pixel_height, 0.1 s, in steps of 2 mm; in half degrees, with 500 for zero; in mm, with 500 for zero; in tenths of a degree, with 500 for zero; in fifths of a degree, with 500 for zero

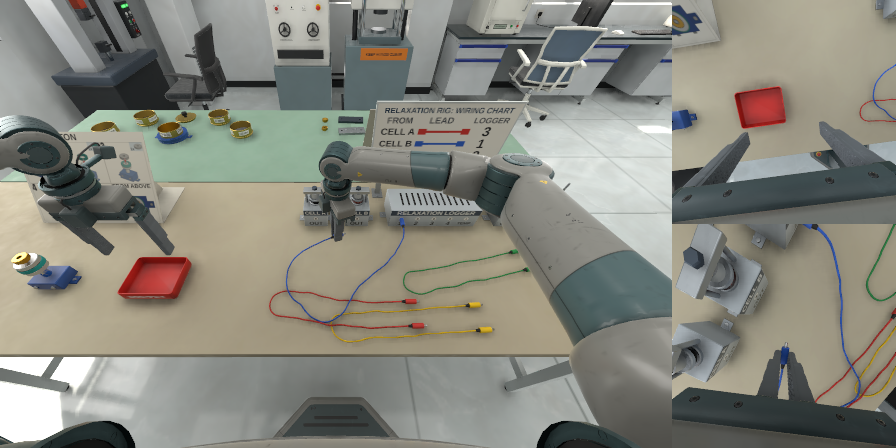R 3 589 471, 0 100 0, 36 0 -93, 13. L -447 462 330, 0 100 0, 100 0 0, 128. Base. Head 0 49. Camera 1489, 0 75 66, 100 0 0

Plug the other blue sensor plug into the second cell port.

R345231450500450500488 L136247513 B500500500
